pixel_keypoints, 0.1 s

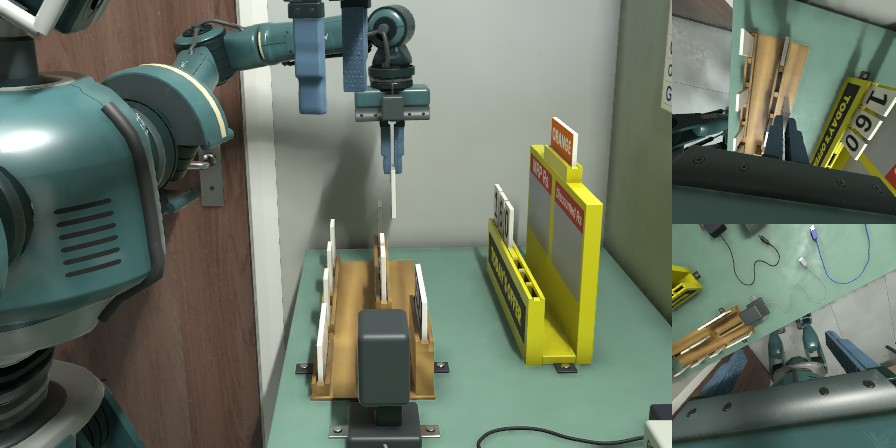R 0 -115 696, 3 95 30, -29 29 -91, 110. L 88 -91 1270, 3 95 30, 100 -2 -4, 5. Base. Camera 495, -3 -95 -30

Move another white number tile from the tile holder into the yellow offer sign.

R494106500 L575297467583417468570417468 B500500500
